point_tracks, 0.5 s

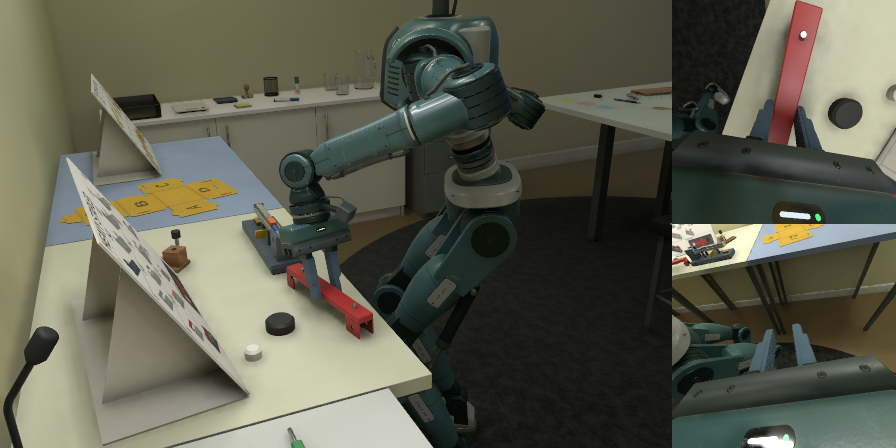R 258 -328 1868, -74 63 -24, -52 -30 80, 25. L -17 111 1043, 19 97 15, -84 24 -49, 29. Base. Camera 524, -4 -93 -37
0: (447.0, 92.4, 1.896)
1: (424.4, 116.6, 1.850)
2: (415.2, 114.2, 1.886)
10: (311.4, 219.9, 1.025)
11: (312.8, 292.5, 1.031)
12: (337.0, 284.2, 1.055)
base: (0.000, 0.000, 0.000)

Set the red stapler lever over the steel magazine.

10: (310.3, 204.9, 1.015)
11: (314.2, 277.5, 1.024)
12: (333.8, 271.0, 1.043)
